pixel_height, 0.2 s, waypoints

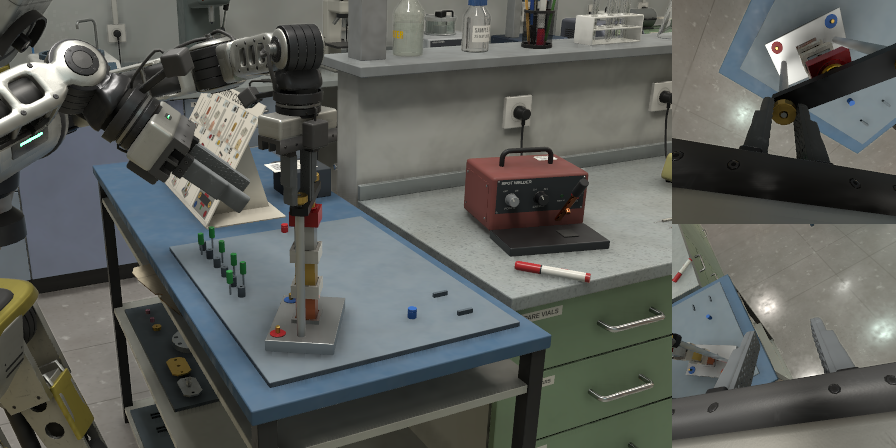R -111 263 826, 78 62 8, 11 0 -99, 55. L -53 346 1069, -1 100 0, 69 0 72, 23. Base. Camera 607, 0 34 94, 100 0 0

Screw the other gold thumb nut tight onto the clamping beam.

R236190343500500501500 L299192262500505499495 B500500500
